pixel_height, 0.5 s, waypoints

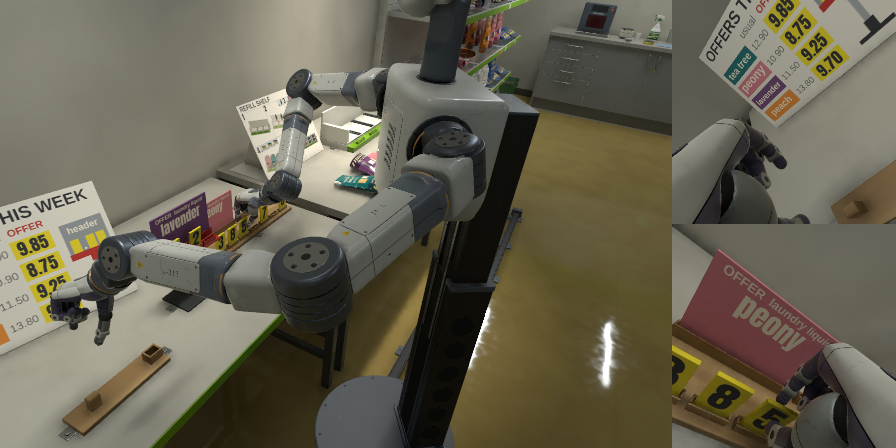R -222 758 1235, -19 97 14, -81 -23 54, 8, tips 15 31 124, 15 63 125, 7 44 74, -10 40 66, -22 39 60. L -401 639 626, -14 97 -22, 88 2 -47, 32, tips 15 -14 124, 15 -79 125, 6 -43 74, -10 -40 66, -21 -39 60. Base. Camera 831, 4 52 85, 100 -8 0

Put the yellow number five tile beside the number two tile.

R243220072500500500492t500507500i501490500m500500500l500500500 L085329191500501500501t500500500i500500500m500499499r500500500l500500500 B500500500
